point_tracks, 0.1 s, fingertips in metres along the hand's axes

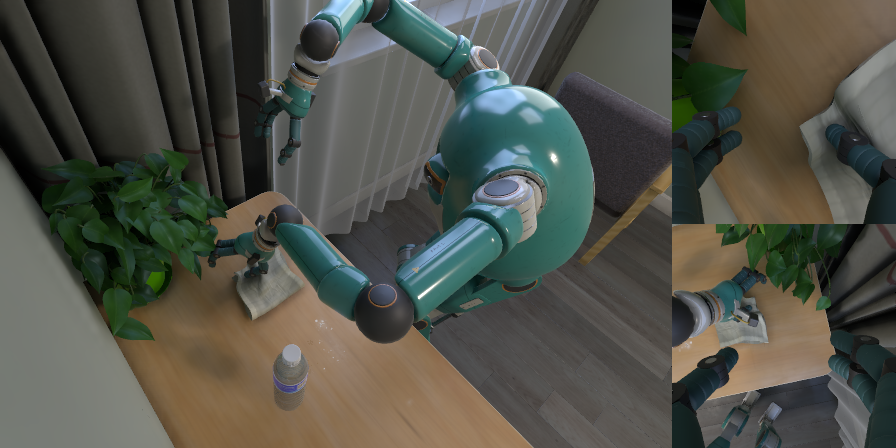R -137 -173 890, -45 72 52, -52 -69 50, 80, tips 0 -49 145, 12 48 147, -12 47 147. L -249 102 989, -62 45 64, 78 44 45, 73, tips 0 45 144, 12 -45 147, -12 -45 146. Camera 892, 11 -63 -77
0: (294.0, 94.0, 0.827)
1: (282.1, 157.2, 0.865)
2: (261.9, 129.8, 0.915)
3 thumb: (0.000, -0.049, 0.145)
4 index: (0.012, 0.048, 0.147)
5 middle: (-0.012, 0.047, 0.147)
10: (256.3, 244.6, 0.912)
11: (248.2, 272.9, 1.010)
12: (213.7, 257.9, 0.968)
13 thumb: (0.000, 0.045, 0.144)
14 index: (0.012, -0.045, 0.147)
15 middle: (-0.012, -0.045, 0.146)

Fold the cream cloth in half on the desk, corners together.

0: (293.8, 94.0, 0.827)
1: (281.8, 157.2, 0.865)
2: (261.7, 129.8, 0.915)
5 middle: (-0.012, 0.048, 0.147)
10: (255.9, 245.6, 0.914)
11: (250.5, 275.0, 1.015)
12: (210.7, 257.8, 0.967)
13 thumb: (0.000, 0.058, 0.144)
14 index: (0.012, -0.045, 0.146)
15 middle: (-0.012, -0.046, 0.146)
